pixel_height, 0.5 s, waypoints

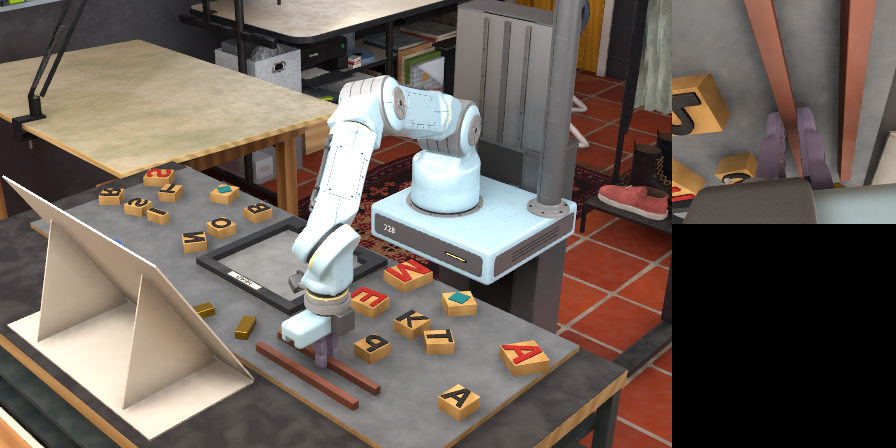R -21 825 1182, 0 100 0, -71 0 -70, 11. Base. Camera 855, -1 45 89, 100 1 0

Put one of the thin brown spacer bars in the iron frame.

R317314071500500500490 B500500500
